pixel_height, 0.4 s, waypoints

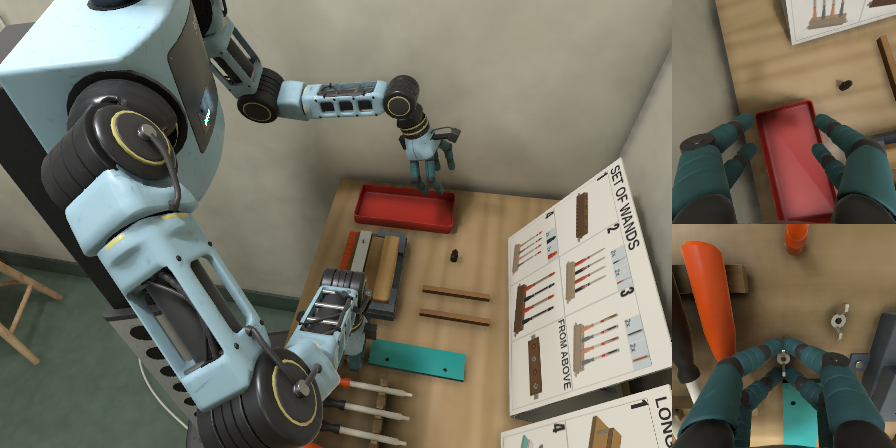R -33 819 417, 0 100 0, 23 0 97, 0, tips 18 -8 130, 19 6 131, -19 7 131, -19 -7 131. L 183 706 796, 40 91 -9, -46 11 -88, 62, tips 19 39 131, 19 -39 131, -19 -39 131, -19 40 131. Base. Camera 837, -5 73 68, 100 7 0

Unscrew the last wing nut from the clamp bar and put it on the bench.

R349355018500500500505t500495501i500504500m500504500r500495500 L437176132500500500501t500500499i500500500m500500500r500500499 B500500500
